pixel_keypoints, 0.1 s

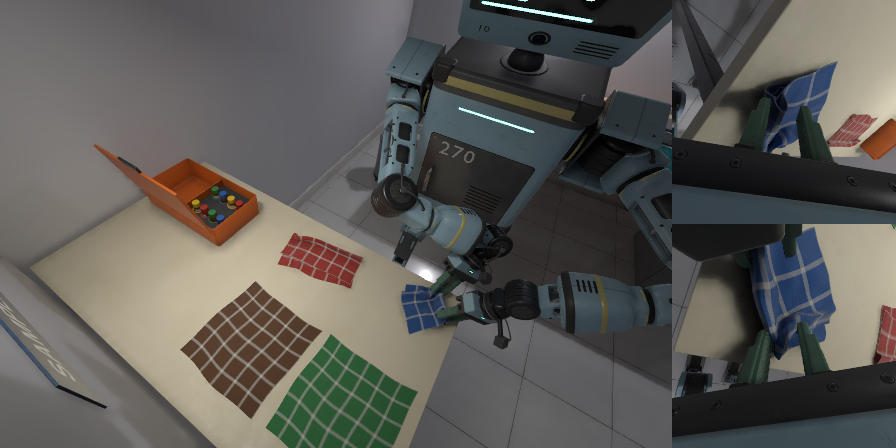R 309 195 912, -58 71 39, -80 -40 -45, 30. L 308 258 855, -58 40 71, -81 -40 -44, 30. Base. Camera 831, 6 -67 -74

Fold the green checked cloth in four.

R633554494608598496597591496 L650620490605630493616637492
